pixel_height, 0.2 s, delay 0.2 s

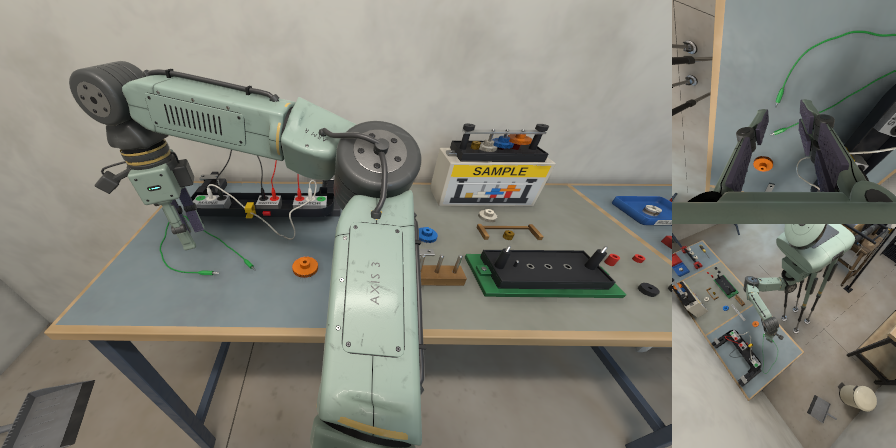R -281 332 401, 6 100 1, -32 1 95, 40. Base. Head 0 38. Camera 442, 0 61 79, 100 0 0

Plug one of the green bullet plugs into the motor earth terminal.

R186246080502530501500
